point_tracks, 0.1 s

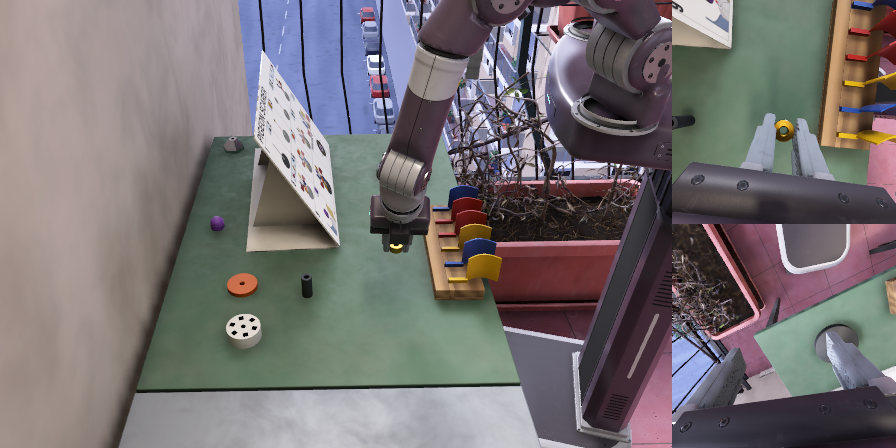R 320 -368 1364, 2 79 61, -26 59 -76, 94. L 108 33 1052, 3 49 87, 100 3 -6, 23. Base. Camera 781, -1 -79 -61
0: (480.4, 11.3, 1.291)
1: (475.4, 54.5, 1.407)
2: (471.4, 73.6, 1.320)
10: (399.5, 206.7, 0.947)
11: (407.3, 241.8, 1.051)
12: (383.3, 241.0, 1.053)
base: (0.000, 0.000, 0.000)

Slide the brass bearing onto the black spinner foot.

0: (480.5, 11.2, 1.291)
1: (475.4, 54.5, 1.408)
2: (471.3, 73.5, 1.321)
10: (401.0, 175.6, 0.983)
11: (407.5, 211.5, 1.088)
12: (386.5, 210.6, 1.090)
